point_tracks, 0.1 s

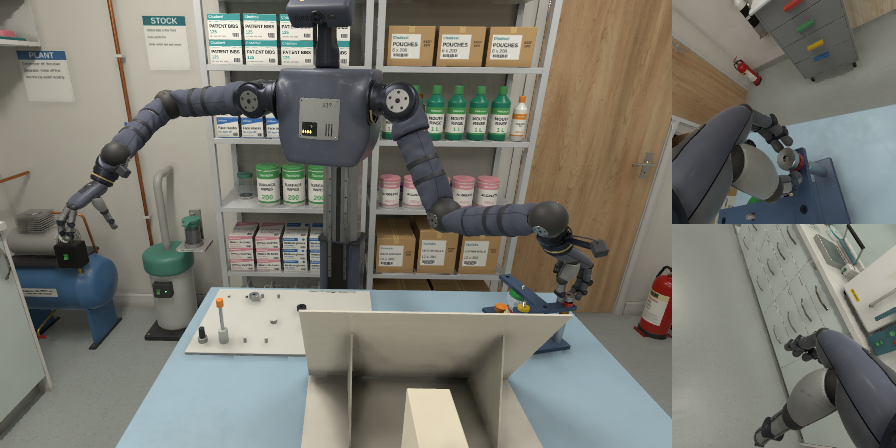R -680 19 1108, -1 93 36, -70 25 -67, 96, tips 15 -12 123, 21 106 124, 4 106 125, -13 107 122, -28 104 102. L 525 161 902, -1 93 37, -91 14 -39, 32, tips 15 -23 125, 23 -70 125, 6 -70 125, -10 -40 66, -21 -39 60. Base. Camera 615, 1 -93 -37
0: (80.4, 188.3, 1.064)
1: (112.4, 224.6, 1.147)
2: (66.0, 235.6, 1.069)
3: (0.015, -0.012, 0.123)
4: (0.021, 0.106, 0.124)
5: (0.004, 0.106, 0.125)
6: (-0.013, 0.107, 0.122)
7: (-0.028, 0.104, 0.102)
10: (580.0, 246.0, 0.858)
11: (559.4, 296.8, 0.892)
12: (575.2, 291.8, 0.913)
13: (0.015, -0.023, 0.125)
14: (0.023, -0.070, 0.125)
15: (0.006, -0.070, 0.125)
16: (-0.010, -0.040, 0.066)
17: (-0.021, -0.039, 0.060)
base: (0.000, 0.000, 0.000)

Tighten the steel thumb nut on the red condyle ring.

0: (80.5, 188.2, 1.064)
1: (112.4, 224.5, 1.147)
2: (66.0, 235.6, 1.069)
10: (580.0, 245.8, 0.857)
11: (563.5, 295.3, 0.896)
12: (571.3, 292.9, 0.906)
13: (0.015, -0.034, 0.125)
14: (0.024, -0.060, 0.125)
15: (0.006, -0.060, 0.125)
